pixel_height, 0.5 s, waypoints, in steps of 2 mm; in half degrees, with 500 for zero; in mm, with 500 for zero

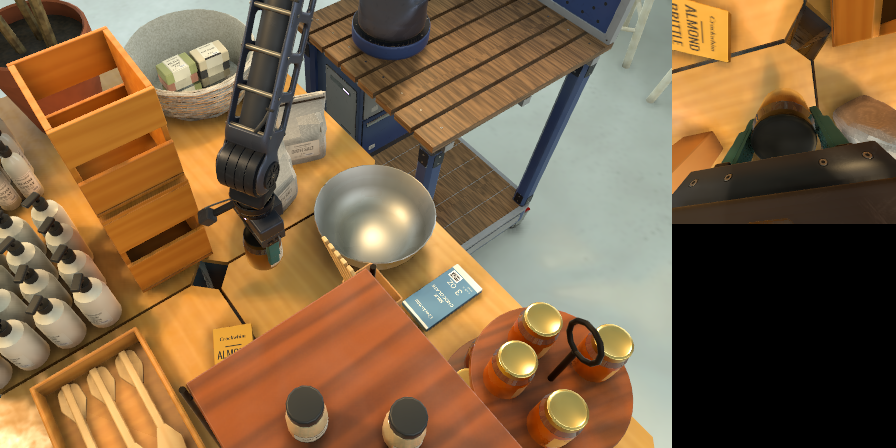R -139 897 572, 0 100 0, -58 0 81, 69. Camera 1758, 0 82 57, 100 0 0

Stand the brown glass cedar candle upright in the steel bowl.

R329211461500500500490
